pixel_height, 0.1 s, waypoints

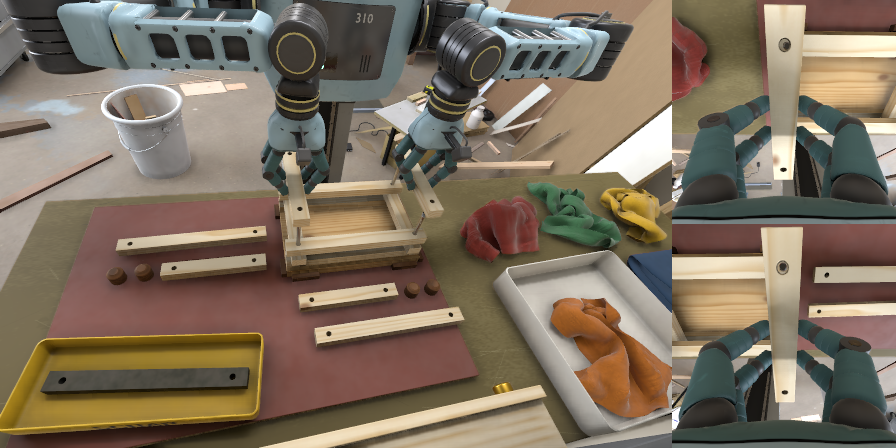R -27 374 409, -1 100 0, -98 -1 -20, 21, tips 18 -18 130, 19 18 130, -19 19 130, -19 -18 130. L 199 376 453, 0 100 0, -98 0 -20, 20, tips 19 18 131, 19 -18 131, -19 -19 131, -19 18 130. Base. Camera 551, 9 76 65, 99 -12 0

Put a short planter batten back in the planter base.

R294182172500500500485t500511496i500482492m500483493r500518492 L415177171500500500486t500486495i500522490m500520492r500481492 B499500500
